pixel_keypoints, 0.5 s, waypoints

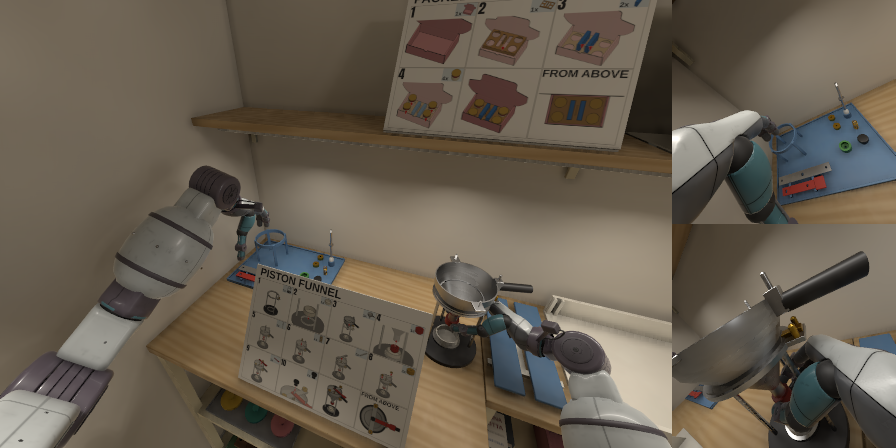R 327 263 720, -86 30 41, 22 -51 83, 27, tips 23 34 153, 30 83 154, 5 79 153. L -254 48 817, -7 85 52, -13 51 -85, 119, tips 22 30 142, 30 -146 143, 5 -146 144. Base. Camera 696, 0 -85 -52

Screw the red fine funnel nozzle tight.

R666623520621649507617635491t499513497i500490498m500499500 L414471500408542500426504500t499500500i500500500m500500500 B500500500
